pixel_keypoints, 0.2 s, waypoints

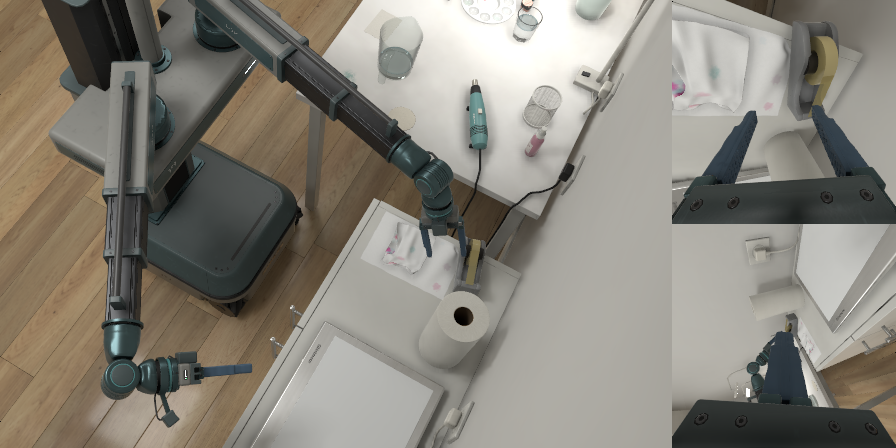R -179 285 1390, 90 0 43, -42 17 89, 0. L 262 65 1674, 22 68 70, 96 -4 -27, 69. Camera 2423, 6 -42 -90

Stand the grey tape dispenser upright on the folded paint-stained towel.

R349722500410714498407714502 L622486505640543505600539501
